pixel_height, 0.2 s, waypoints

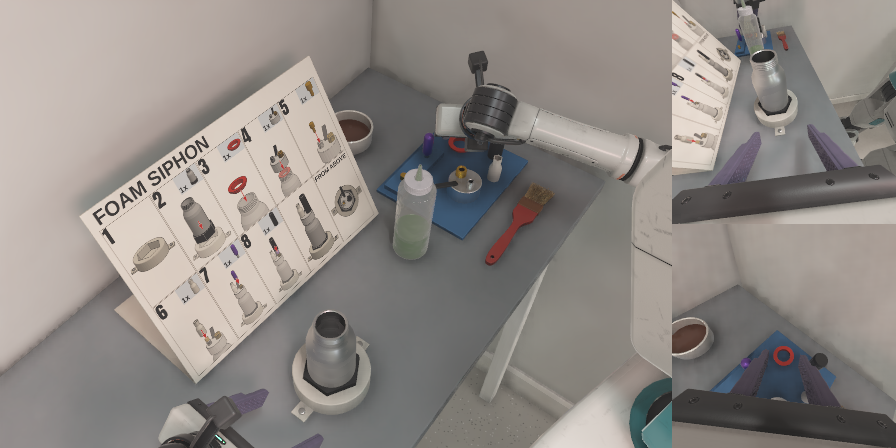R 224 838 885, 5 77 64, 100 0 -7, 55. L -72 845 354, 47 69 55, 76 0 -65, 86. Base. Camera 909, -1 78 63, 100 1 0

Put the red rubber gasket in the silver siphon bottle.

R463134062500500500500 L284421064500500500500 B499500500
